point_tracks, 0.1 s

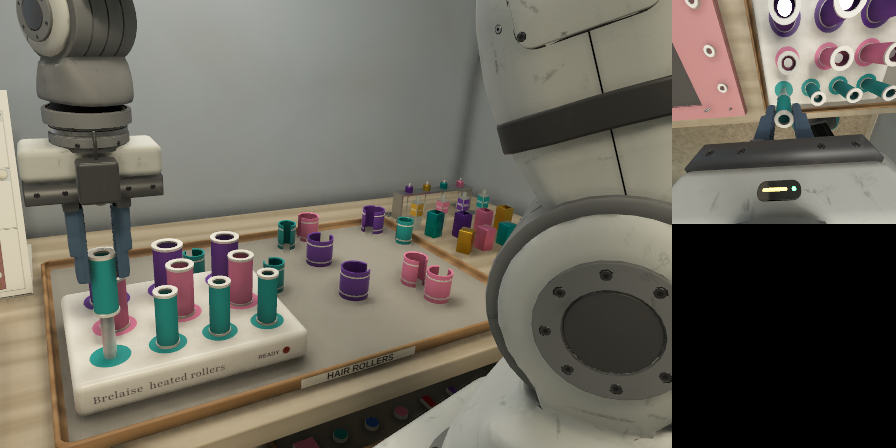R -225 40 489, -8 93 36, 86 -12 49, 24. Camera 376, 7 -93 -35
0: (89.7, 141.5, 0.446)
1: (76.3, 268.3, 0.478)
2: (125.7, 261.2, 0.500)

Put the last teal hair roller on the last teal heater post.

0: (91.3, 162.1, 0.453)
1: (81.4, 285.2, 0.487)
2: (123.5, 278.5, 0.505)
